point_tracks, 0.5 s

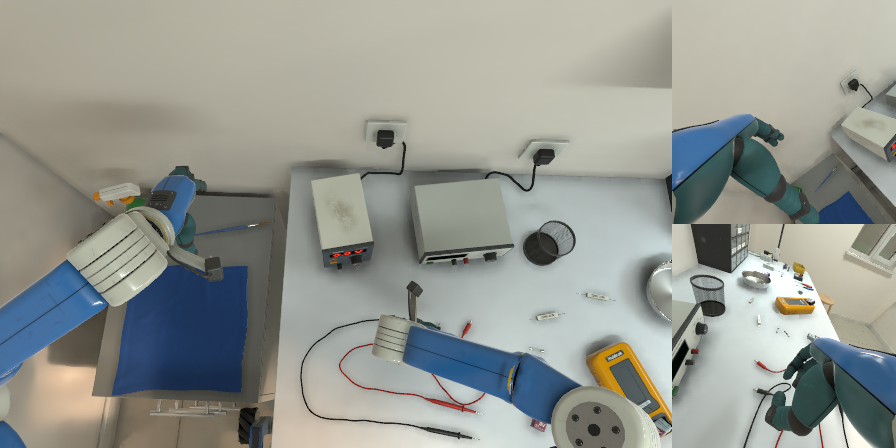R 200 217 993, 1 -3 100, 89 46 1, 12, tips 18 28 106, 18 66 108, 6 43 74. L -205 -2 708, 0 31 95, 3 95 -31, 96, tips 15 12 123, 21 -106 124, 4 -106 125. Base. Camera 1893, -1 -31 -95
0: (446.1, 346.4, 0.873)
1: (426.3, 326.1, 0.993)
2: (440.1, 333.3, 0.993)
3: (0.018, 0.028, 0.106)
4: (0.018, 0.066, 0.108)
5: (0.006, 0.043, 0.074)
10: (166.2, 190.0, 0.594)
11: (191.1, 260.2, 0.690)
12: (196.3, 184.4, 0.727)
13: (0.015, 0.012, 0.123)
14: (0.021, -0.106, 0.124)
15: (0.004, -0.106, 0.125)
base: (0.000, 0.000, 0.000)

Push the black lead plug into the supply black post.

0: (439.1, 380.8, 0.937)
1: (428.9, 346.0, 1.052)
2: (443.5, 349.8, 1.049)
3: (0.017, 0.028, 0.107)
5: (0.006, 0.043, 0.075)
10: (166.3, 189.8, 0.595)
11: (191.2, 259.9, 0.690)
12: (196.4, 184.2, 0.727)
